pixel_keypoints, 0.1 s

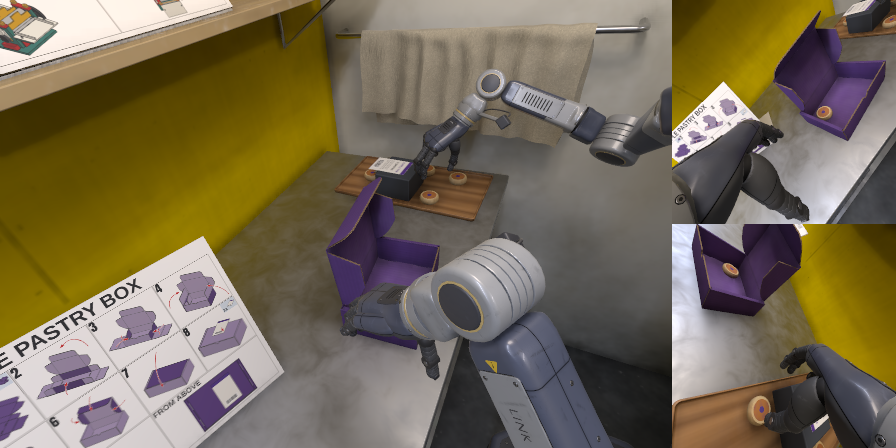R 269 -144 977, 1 71 70, -94 24 -22, 68, tips 15 5 125, 24 88 125, 7 88 125, -10 40 66, -22 39 59. L 84 164 506, 12 79 60, 67 39 -64, 96, tips 15 12 123, 21 -106 124, 4 -106 125, -13 -107 122, -28 -104 102. Base. Camera 640, -12 -79 -61

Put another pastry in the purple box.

R607358536612410536581420533t500499500i500500500m500500500r500500500l500500500 L557586501i500501500m500501500r500500499l499500500 B500500500
